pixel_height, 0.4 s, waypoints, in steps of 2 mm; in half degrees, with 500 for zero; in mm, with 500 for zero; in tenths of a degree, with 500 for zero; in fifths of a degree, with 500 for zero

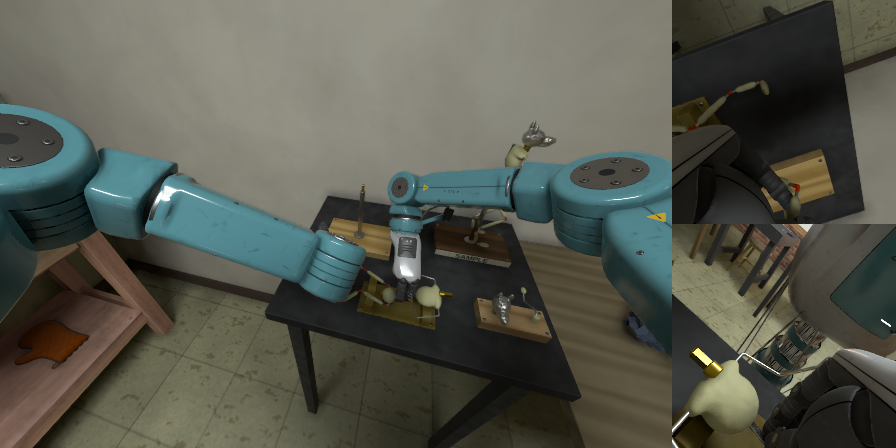R 149 467 325, 4 100 -4, -23 -3 -97, 0, tips 15 46 124, 21 54 126, 4 53 125. L -17 348 389, -10 6 99, -21 -98 4, 4, tips 21 -33 124, 16 -59 124, 6 -44 66. Base. Head -6 40. Camera 1378, 0 64 77, 100 0 0

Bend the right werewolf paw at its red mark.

R403293453500500500500t502504499i499494498m500498500 L325232515502497463513t493507500i499489501m500501507 E501500
